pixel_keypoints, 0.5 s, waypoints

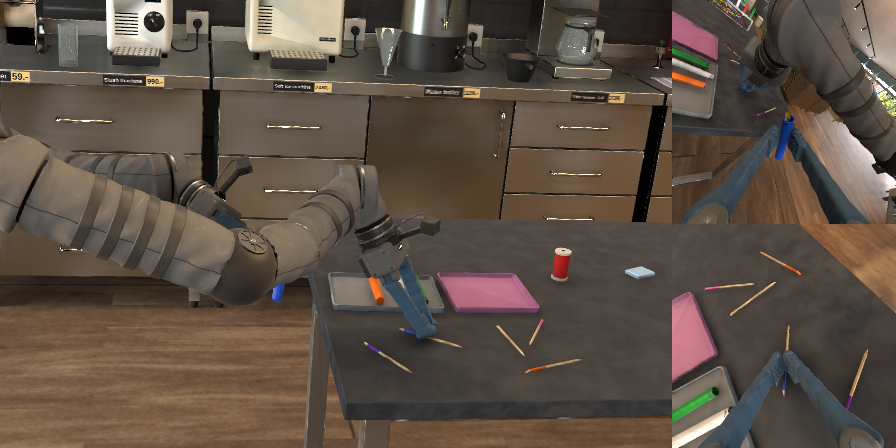R 145 166 1552, 46 87 17, -28 32 -90, 0. L -87 56 1513, 77 53 -36, -26 -25 -93, 14. Camera 699, 7 -94 -35

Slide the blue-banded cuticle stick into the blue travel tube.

R533558499568651499564659499 L388491500442550504446554496
